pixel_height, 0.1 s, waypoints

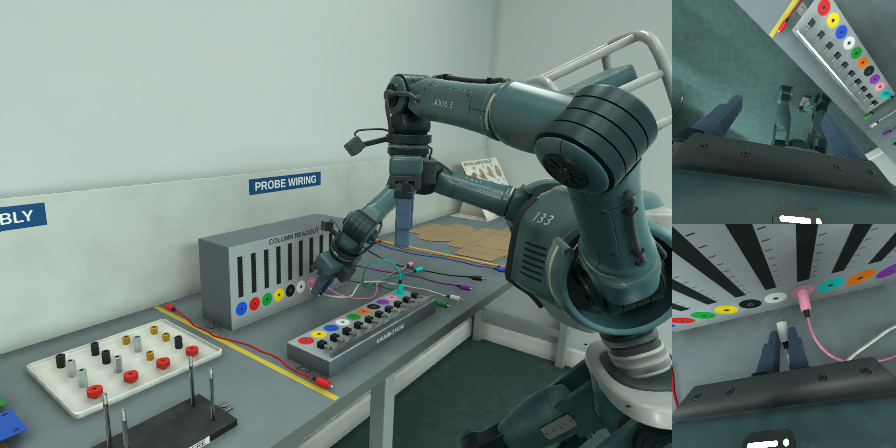R -36 397 1045, -43 83 36, 64 0 77, 13. L 112 171 722, 0 100 0, 20 0 98, 110. Base. Camera 450, 0 22 98, 100 -1 0

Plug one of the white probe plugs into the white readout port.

R316288052500500500487 B500500500
